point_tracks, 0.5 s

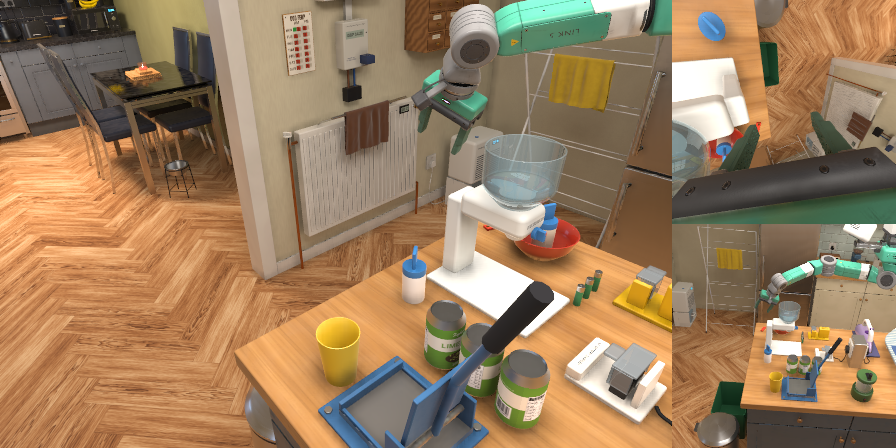R 207 -174 904, -5 54 84, -73 -59 34, 73. Base. Camera 640, -5 -86 -51
0: (454.9, 87.8, 0.803)
1: (457.8, 147.9, 0.888)
2: (420.2, 123.6, 0.920)
base: (0.000, 0.000, 0.000)

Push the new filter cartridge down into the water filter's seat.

0: (427.8, 153.7, 0.764)
1: (440.2, 197.9, 0.863)
2: (391.8, 191.6, 0.870)
